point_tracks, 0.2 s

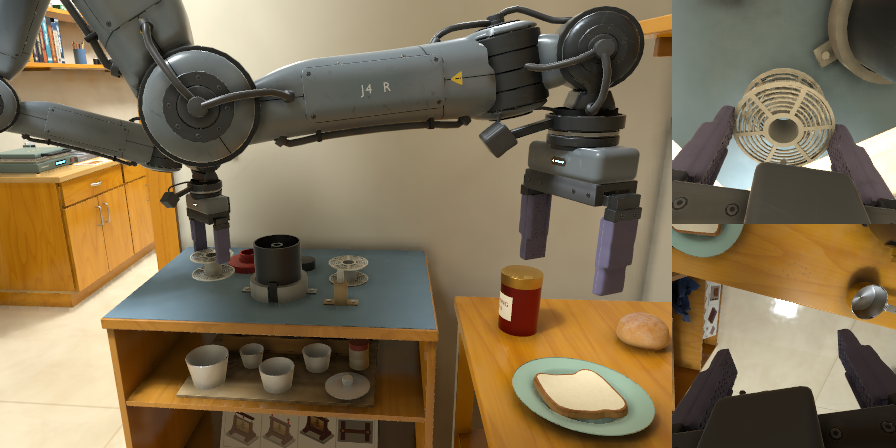R 240 40 522, 2 96 28, 33 26 -91, 94. L -265 58 1073, 2 96 28, 67 19 -72, 87. Base. Camera 1298, -2 -96 -28
0: (579.9, 145.7, 0.488)
1: (529.3, 245.3, 0.574)
2: (612.0, 281.9, 0.470)
10: (205.1, 195.5, 1.039)
11: (223.3, 256.5, 1.035)
12: (198.6, 244.8, 1.111)
base: (0.000, 0.000, 0.000)

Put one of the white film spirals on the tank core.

0: (579.7, 145.7, 0.488)
1: (529.2, 245.4, 0.574)
2: (611.9, 281.9, 0.470)
10: (208.2, 173.5, 1.027)
11: (226.7, 234.4, 1.027)
12: (201.4, 225.4, 1.094)
